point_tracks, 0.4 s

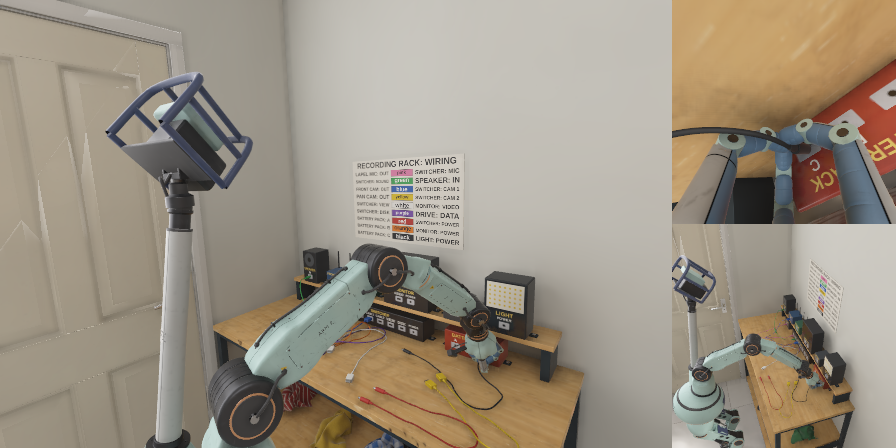R 466 434 1050, 38 78 49, 29 -61 74, 0, tips 0 1 131, 9 -2 131, -9 5 131. Base. Camera 628, -5 -99 -15
0: (478.4, 338.9, 0.991)
1: (485.0, 365.5, 1.043)
2: (484.7, 359.7, 1.057)
3: (0.000, 0.001, 0.131)
4: (0.009, -0.002, 0.131)
5: (-0.009, 0.005, 0.131)
base: (0.000, 0.000, 0.000)

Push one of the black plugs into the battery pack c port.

0: (478.5, 338.2, 0.995)
1: (485.0, 365.4, 1.045)
2: (484.8, 358.6, 1.063)
3: (0.000, 0.013, 0.121)
4: (-0.007, -0.004, 0.118)
5: (0.008, -0.005, 0.118)
